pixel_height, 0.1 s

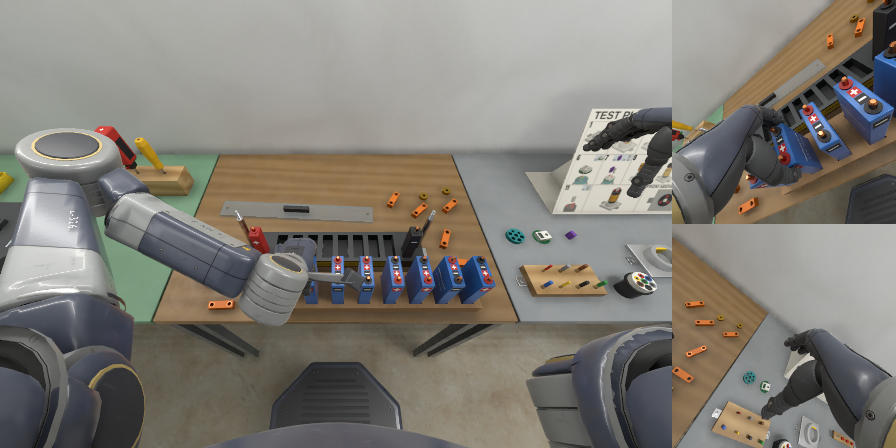R 495 307 346, 1 100 0, -1 0 100, 96, tips 15 -12 123, 21 106 124, 4 106 125, -13 107 122, -28 104 102. L -61 507 230, 0 100 0, 0 0 -100, 64, tips 15 -7 124, 24 -86 125, 6 -87 125, -10 -40 60, -21 -40 55. Base. Head 0 54. Camera 630, 0 81 58, 100 0 0

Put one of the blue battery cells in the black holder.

R612165324t500500500 L307269137500500500485t502470496i499515499m500514498r500499498l500500498 B500500500
